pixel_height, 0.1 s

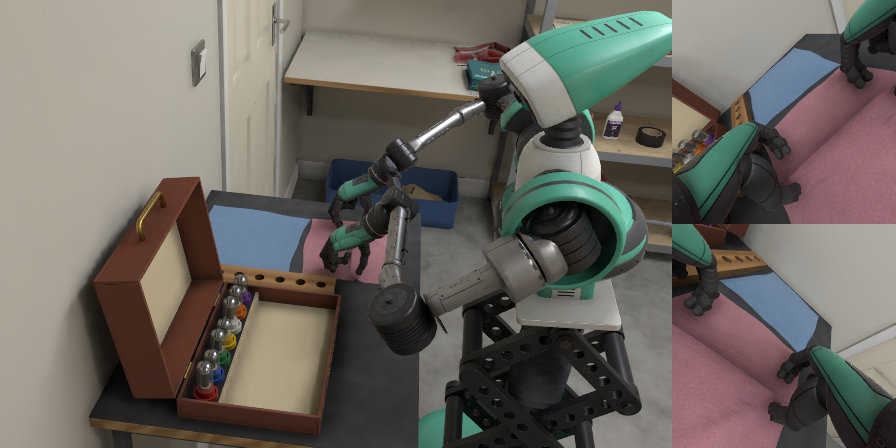R 94 917 1465, -1 100 0, -100 -1 3, 36, tips 16 20 124, 24 71 126, 6 71 125, -10 40 66, -22 39 60. L 80 917 1280, -1 100 1, 98 1 -22, 42, tips 15 -15 124, 23 -72 125, 7 -72 125, -10 -40 66, -21 -39 60. Base. Camera 931, 3 53 85, 100 -6 0

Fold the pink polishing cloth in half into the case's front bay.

R351224013500500500502t499494501i500494500m500495500r500500500l501500500 L346267013500500500497t499501500i500505500m500505500r500500500l500500500 B500500500
